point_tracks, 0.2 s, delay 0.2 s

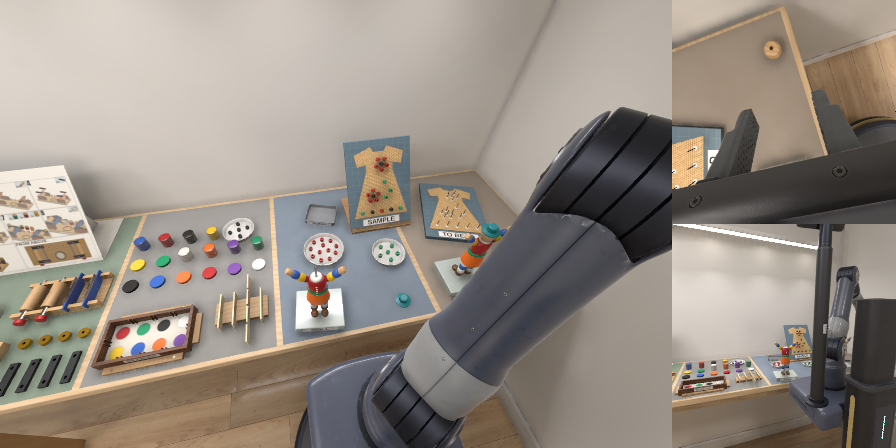R 557 36 608, 43 56 71, 16 73 -67, 48. Base. Camera 700, 0 -67 -74
0: (585.7, 207.5, 0.523)
1: (561.3, 227.4, 0.631)
2: (583.9, 249.7, 0.585)
base: (0.000, 0.000, 0.000)

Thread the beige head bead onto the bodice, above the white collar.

0: (590.3, 221.3, 0.597)
1: (569.2, 236.9, 0.704)
2: (589.4, 257.5, 0.658)
